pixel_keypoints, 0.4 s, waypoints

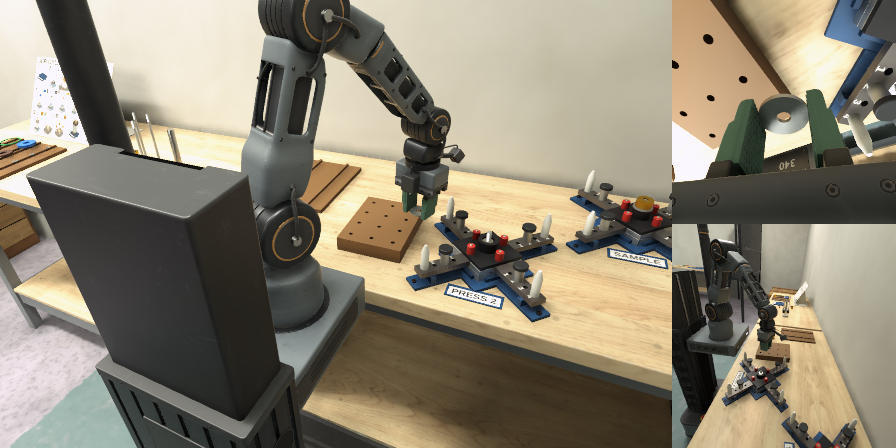R 177 -34 949, 3 84 55, 71 37 -60, 36. Base. Camera 1465, -5 -84 -54

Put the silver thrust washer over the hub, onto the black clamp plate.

R644403450625480448648488458 B500500500
